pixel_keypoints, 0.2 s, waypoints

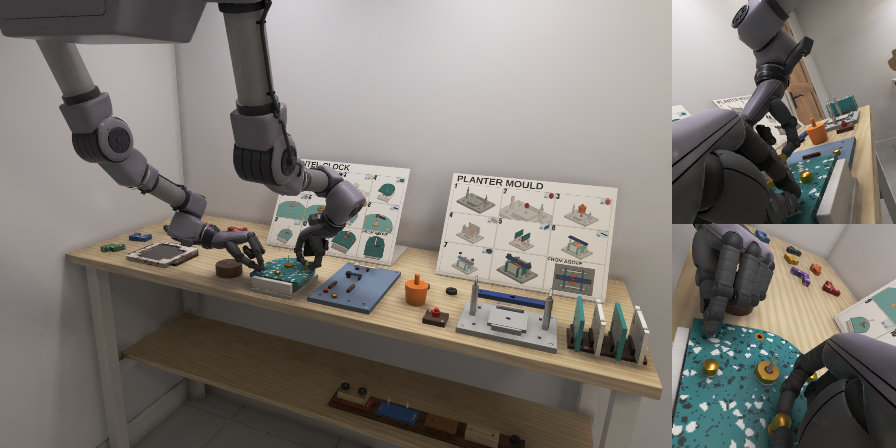R -72 111 1230, -13 97 20, -57 -24 79, 3, tips 15 33 108, 22 57 109, 5 45 65, -12 43 57, -28 39 52. L -198 110 1217, 58 81 -3, -81 58 5, 0, tips 15 -47 123, 21 -55 126, 5 -44 68, -12 -41 60, -27 -39 54. Base. Camera 511, 2 -96 -28

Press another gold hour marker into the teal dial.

R477495500472563502470561497t501504498i500496498m500500500r500500500l500499501 L395510500418570500424563500t502484492i498522489m500500499r500500499l500500499 B500500500
